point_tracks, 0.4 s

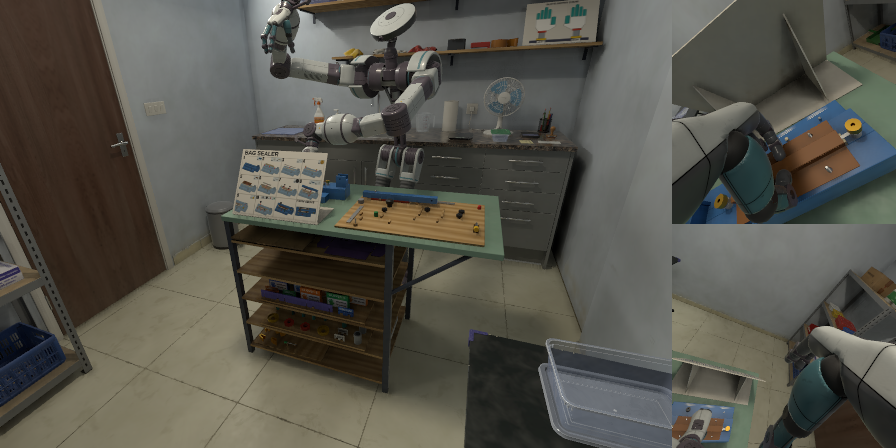R -247 -787 1526, 4 91 41, -62 34 -70, 119, tips 21 -14 152, 30 130 154, 6 130 155. L -153 -215 1714, 6 91 41, 28 -41 87, 7, tips 25 -37 133, 27 -74 136, 9 -56 79. Base. Camera 1395, -4 -91 -41
0: (277.2, 17.2, 1.477)
1: (291.1, 48.4, 1.575)
2: (268.3, 47.8, 1.478)
3: (0.021, -0.014, 0.152)
4: (0.030, 0.130, 0.154)
5: (0.006, 0.130, 0.155)
10: (302.5, 156.8, 1.665)
11: (305.7, 179.6, 1.726)
12: (303.7, 181.2, 1.702)
13: (0.025, -0.037, 0.133)
14: (0.027, -0.074, 0.136)
15: (0.009, -0.056, 0.079)
base: (0.000, 0.000, 0.000)

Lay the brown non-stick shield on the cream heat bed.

0: (277.2, 17.1, 1.477)
1: (291.1, 48.4, 1.575)
2: (268.3, 47.7, 1.478)
10: (302.6, 158.5, 1.668)
11: (305.6, 181.3, 1.726)
12: (304.1, 182.5, 1.708)
13: (0.026, -0.046, 0.130)
14: (0.029, -0.063, 0.130)
